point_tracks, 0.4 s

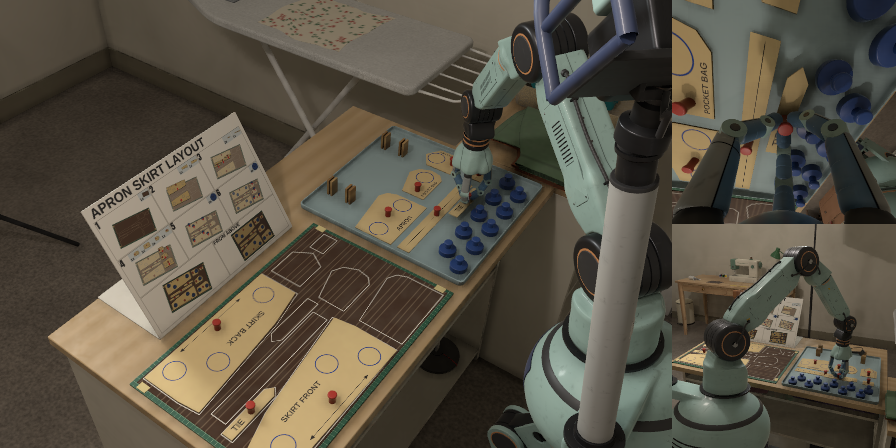R 315 -69 1699, 0 74 67, 62 52 -58, 8, tips 0 -11 146, 11 6 146, -11 6 146. Base. Camera 1126, 0 -74 -67
0: (472.7, 153.5, 1.619)
1: (462.0, 191.1, 1.708)
2: (470.6, 197.0, 1.691)
3: (0.000, -0.011, 0.146)
4: (0.011, 0.006, 0.146)
5: (-0.011, 0.006, 0.146)
base: (0.000, 0.000, 0.000)

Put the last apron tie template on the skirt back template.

0: (459.4, 149.3, 1.567)
1: (449.5, 189.5, 1.652)
2: (456.8, 193.0, 1.643)
3: (0.000, 0.001, 0.139)
4: (-0.005, -0.003, 0.136)
5: (0.005, -0.003, 0.136)
